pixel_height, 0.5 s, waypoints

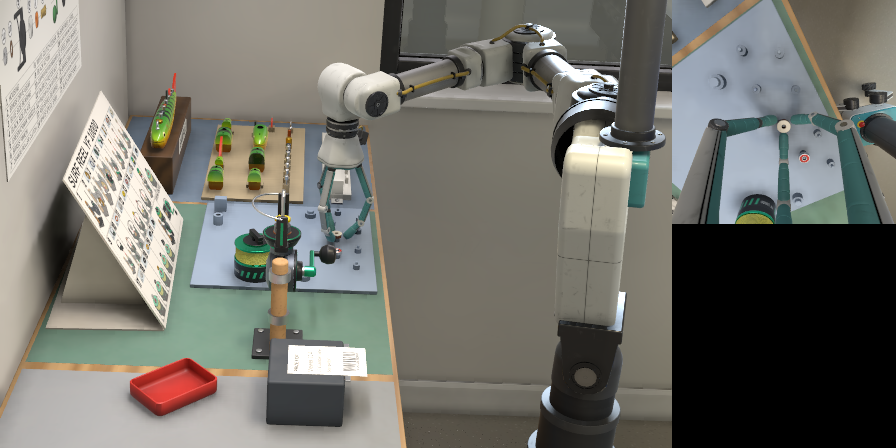R 50 925 1926, 1 100 0, 51 0 -86, 24, tips 0 -19 199, 16 9 199, -16 9 199. Camera 951, 2 43 90, 100 -5 0

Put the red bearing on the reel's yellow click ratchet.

R337221050500500500506t500497501i503502501m497502501
